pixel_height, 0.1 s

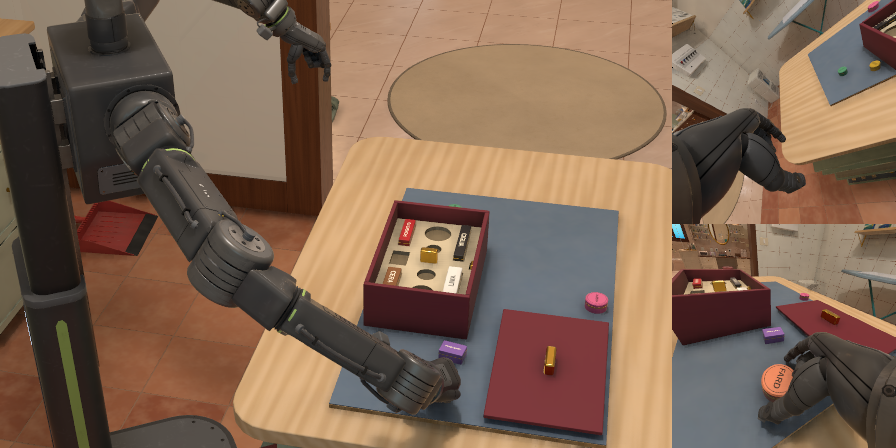R 113 1151 1316, -28 81 52, 88 0 48, 46, tips 13 -1 105, 12 79 105, 5 37 62, -8 34 55, -18 33 50. L -68 968 2038, 0 100 0, -99 0 -12, 32, tips 13 -8 104, 12 -70 106, 5 -37 62, -9 -34 55, -18 -33 50. Base. Camera 1180, -1 54 84, 100 2 0

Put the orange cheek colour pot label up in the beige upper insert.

R420384029500500500492t500506500i500494500m500500500r500500501l500500499 L309076212500500500499t500501500i500500500m500500500r500500499l500500500 B500500500
